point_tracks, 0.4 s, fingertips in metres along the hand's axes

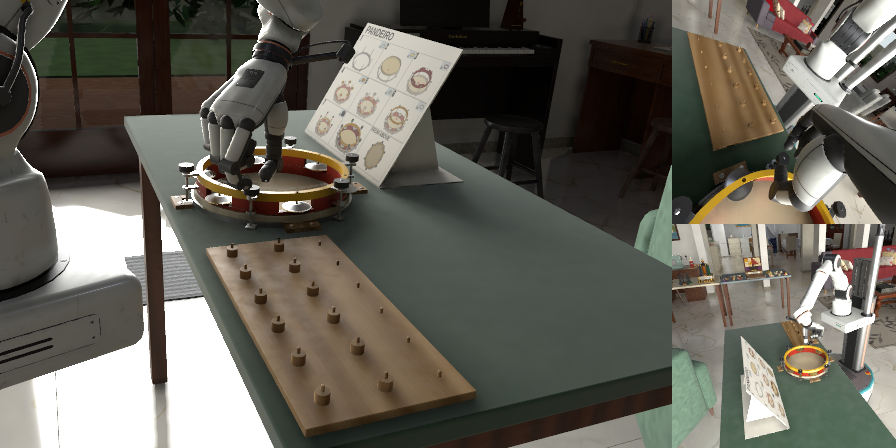R -128 -59 1056, -4 93 37, -47 31 -83, 17, tips 24 40 155, 24 94 156, 8 61 105, -14 58 91, -31 55 84. Base. Camera 426, 6 -92 -38
0: (253.4, 110.0, 1.011)
1: (260.1, 182.2, 1.071)
2: (246.9, 188.4, 1.040)
3 thumb: (0.024, 0.040, 0.155)
4 index: (0.024, 0.094, 0.156)
5 middle: (0.008, 0.061, 0.105)
6 ring: (-0.014, 0.058, 0.091)
7 little: (-0.031, 0.055, 0.084)
base: (0.000, 0.000, 0.000)

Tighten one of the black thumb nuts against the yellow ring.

0: (277.3, 93.4, 1.013)
1: (276.2, 165.4, 1.076)
2: (275.9, 172.6, 1.042)
5 middle: (0.008, 0.062, 0.106)
6 ring: (-0.014, 0.058, 0.094)
7 little: (-0.031, 0.056, 0.085)
